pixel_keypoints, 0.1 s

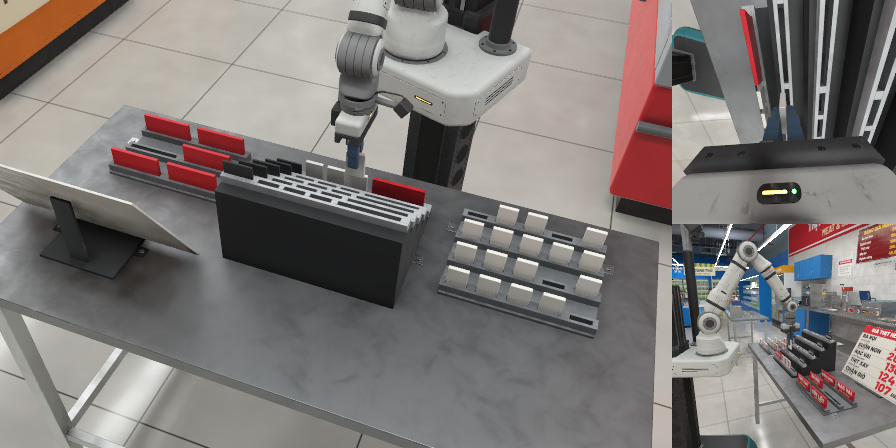R 36 -123 1301, -2 72 69, -34 65 -68, 7. Base. Camera 957, 3 -71 -70

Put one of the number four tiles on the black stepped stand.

R494321512495394510491403513 B500500500
